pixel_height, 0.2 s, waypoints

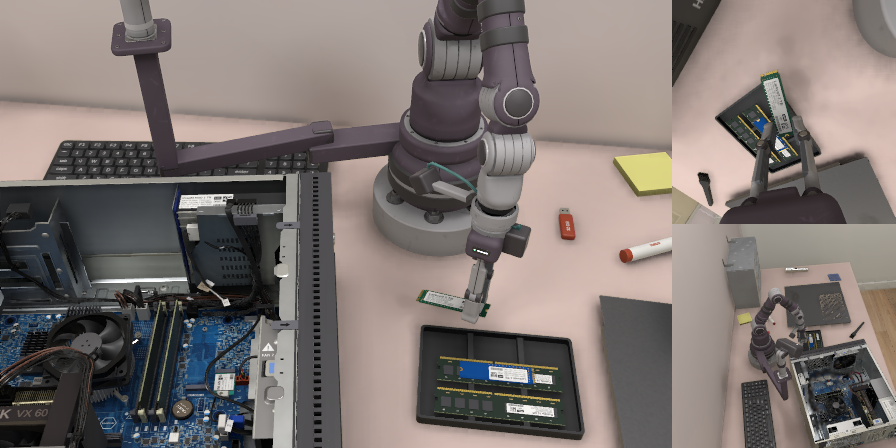R 148 581 514, -3 100 -8, 44 8 89, 21. Camera 649, -1 67 74, 100 1 0

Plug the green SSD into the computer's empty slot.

R472289084493520493488
